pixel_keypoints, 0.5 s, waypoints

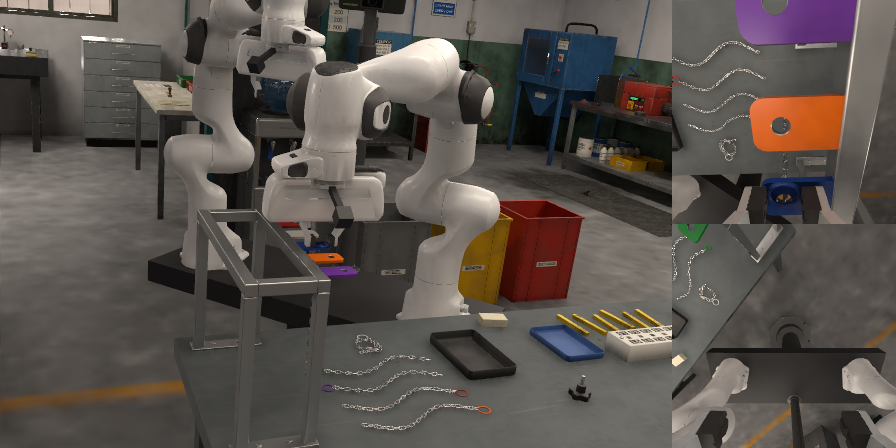R -122 -273 1520, -9 95 29, -88 -21 42, 80. L -24 24 1193, -9 95 29, -94 1 -33, 24. Camera 667, 9 -95 -29

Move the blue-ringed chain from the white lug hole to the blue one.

R446220500 L490416500468521498501520502
